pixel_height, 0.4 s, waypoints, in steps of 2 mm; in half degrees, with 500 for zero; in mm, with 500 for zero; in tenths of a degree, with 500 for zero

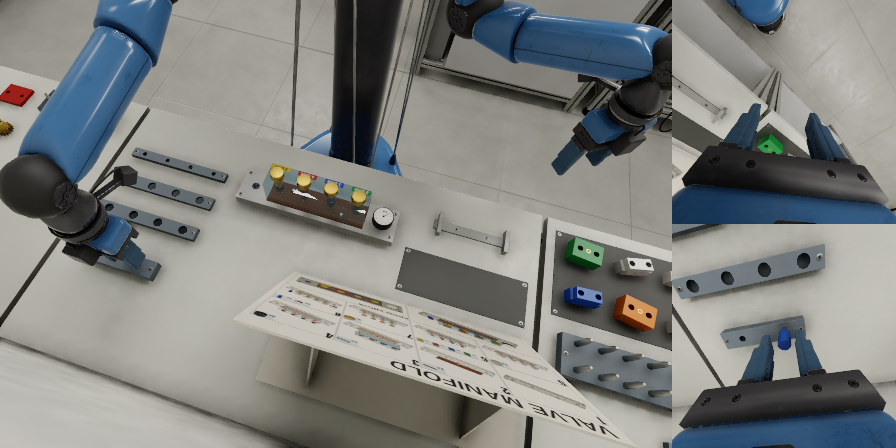R -337 622 240, 0 100 0, 95 0 -30, 32. L 461 568 414, 0 100 0, 95 0 30, 64. Base. Camera 1534, 3 90 44, 100 -3 0

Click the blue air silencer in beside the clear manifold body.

R127257451500500500500 L577160483 B500500500
